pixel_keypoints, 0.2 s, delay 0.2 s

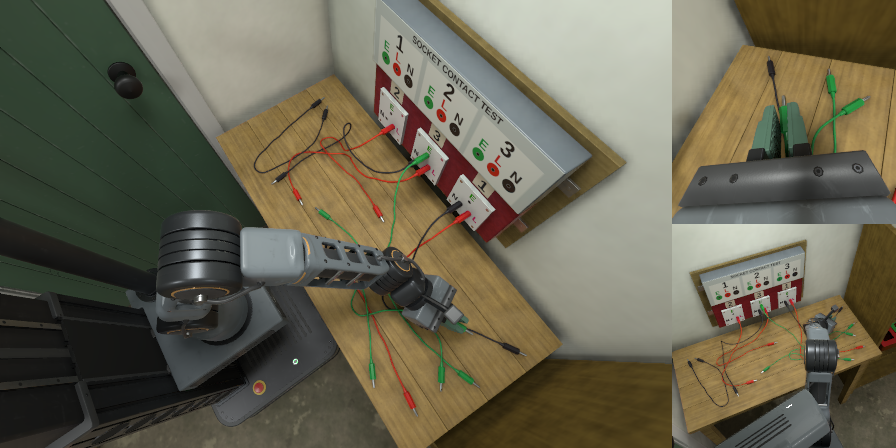R 242 198 666, 77 58 25, -52 81 -27, 12. Base. Camera 1541, -7 -36 -93

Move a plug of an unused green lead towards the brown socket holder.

R595599538638612552637626555 B500500500
